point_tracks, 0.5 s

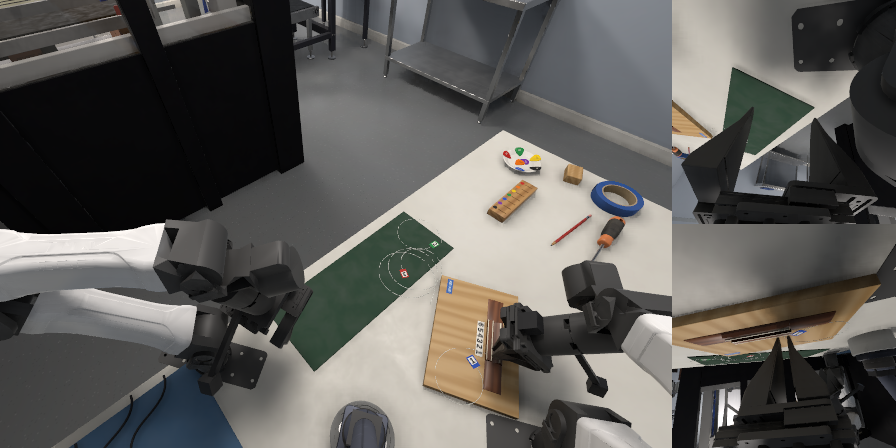R 296 234 594, -60 34 72, -34 72 -61, 10. L -119 186 579, 24 40 88, -84 -37 40, 75. Camera 642, 0 -65 -76
0: (573.0, 348.3, 0.507)
1: (498.5, 344.5, 0.603)
2: (498.0, 360.3, 0.585)
10: (232.5, 318.6, 0.473)
11: (247.8, 315.4, 0.598)
12: (288.7, 342.0, 0.560)

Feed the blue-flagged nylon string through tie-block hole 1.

0: (560.9, 336.9, 0.499)
1: (495.6, 341.3, 0.601)
2: (495.1, 356.9, 0.582)
10: (232.5, 318.5, 0.473)
11: (247.9, 315.3, 0.598)
12: (288.8, 341.9, 0.560)
